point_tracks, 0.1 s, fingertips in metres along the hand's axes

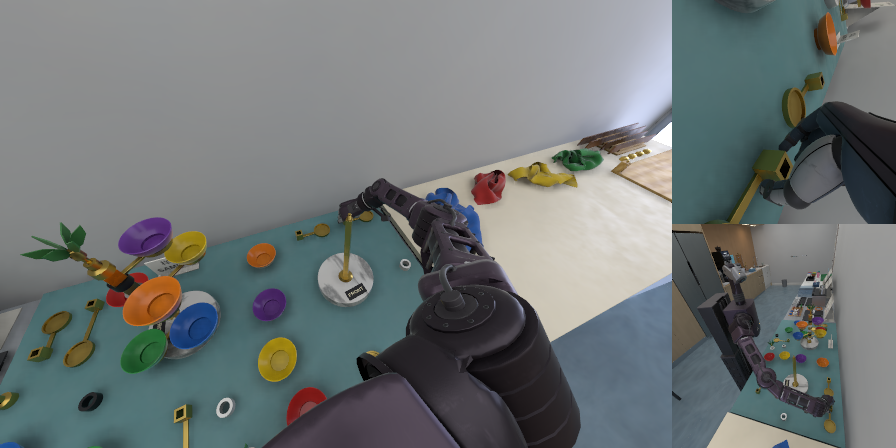R 39 -17 839, -12 23 97, -93 32 -19, 20, tips 13 17 104, 13 62 105, 5 36 62, -8 34 56, -18 33 50. Base. Head -37 49. Camera 650, 0 -65 -76
0: (351.4, 209.2, 0.723)
1: (350.3, 216.8, 0.842)
2: (340.6, 220.2, 0.835)
3 thumb: (0.013, 0.017, 0.104)
4 index: (0.013, 0.062, 0.105)
5 middle: (0.005, 0.036, 0.062)
6 ring: (-0.008, 0.034, 0.056)
7 little: (-0.018, 0.033, 0.050)
base: (0.000, 0.000, 0.000)
head: (-0.645, 0.860)

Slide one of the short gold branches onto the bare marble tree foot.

0: (350.6, 210.2, 0.731)
1: (350.1, 217.4, 0.851)
2: (339.8, 221.0, 0.843)
3 thumb: (0.013, 0.015, 0.104)
4 index: (0.013, 0.063, 0.105)
5 middle: (0.005, 0.036, 0.063)
6 ring: (-0.008, 0.034, 0.055)
7 little: (-0.018, 0.033, 0.051)
